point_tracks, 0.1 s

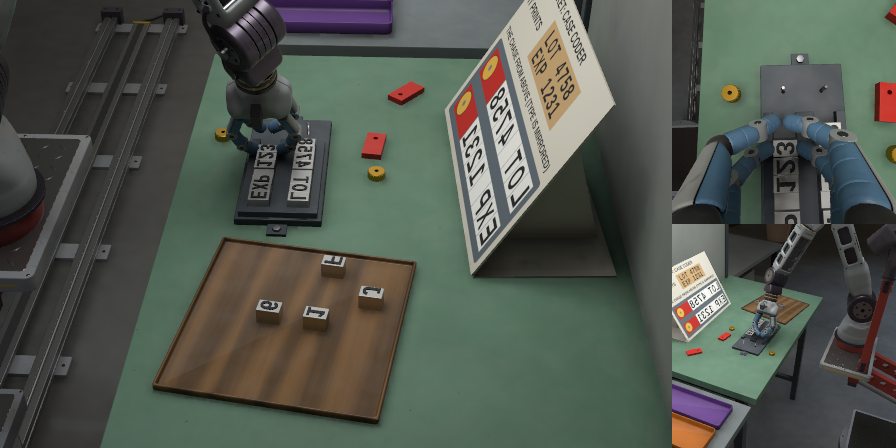R -103 -131 1634, 5 47 88, 100 1 -6, 2, tips 18 -11 143, 18 7 142, -18 22 147, -18 -19 147. Camera 927, -1 -80 -60
0: (257.6, 89.6, 1.528)
1: (259.3, 135.6, 1.634)
2: (273.6, 135.7, 1.633)
3: (0.018, -0.011, 0.143)
4: (0.018, 0.007, 0.142)
5: (-0.018, 0.022, 0.147)
6: (-0.018, -0.019, 0.147)

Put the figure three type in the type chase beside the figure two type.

0: (258.2, 90.1, 1.528)
1: (258.8, 136.2, 1.635)
2: (273.8, 136.4, 1.633)
3: (0.018, -0.012, 0.143)
4: (0.018, 0.008, 0.142)
5: (-0.018, 0.008, 0.142)
6: (-0.018, -0.006, 0.142)
